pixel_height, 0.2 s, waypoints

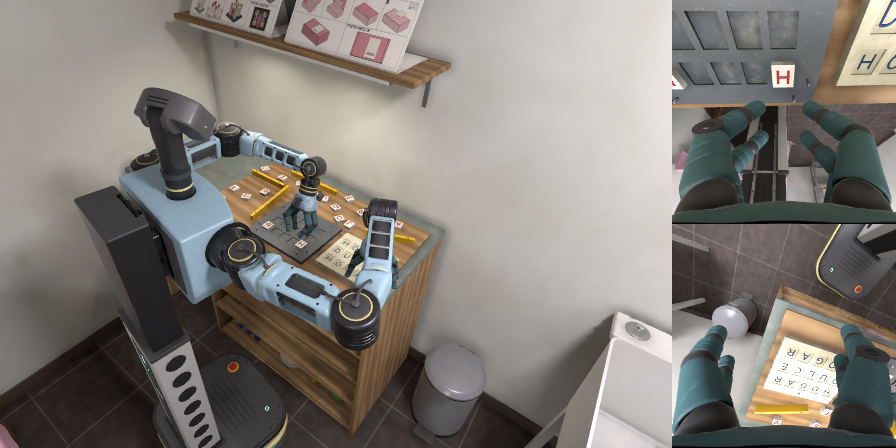R 142 804 757, 0 100 0, -96 0 27, 112, tips 19 -66 131, 19 66 131, -19 66 131, -19 -66 131. L -83 860 999, -21 93 -31, 79 -3 -61, 37, tips 18 26 131, 19 -27 131, -19 -26 131, -19 26 131. Base. Camera 967, 3 64 77, 100 -5 0

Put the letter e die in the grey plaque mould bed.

R371273163500500500500t500500500i500500500m500500500r500500500 L297229110500500500500t500500500i500501500m500500500r500500500
